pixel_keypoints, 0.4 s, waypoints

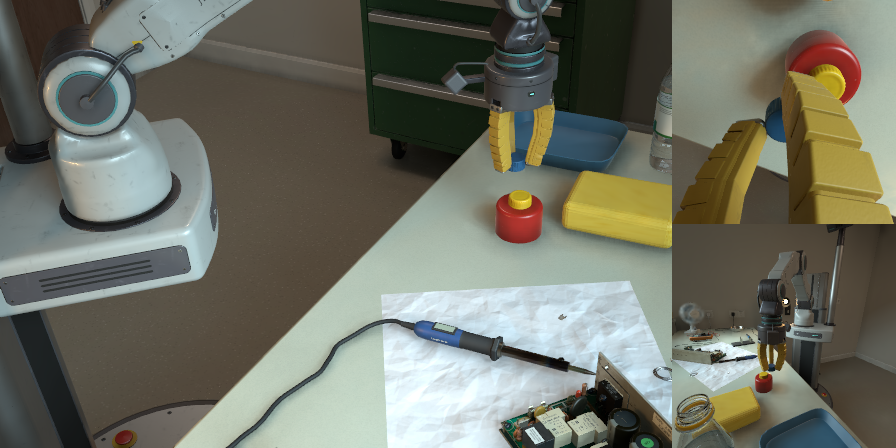R 249 -90 1156, 9 82 57, 20 54 -82, 26. Camera 701, -9 -82 -57

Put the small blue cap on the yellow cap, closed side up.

R687302476678411476689433479
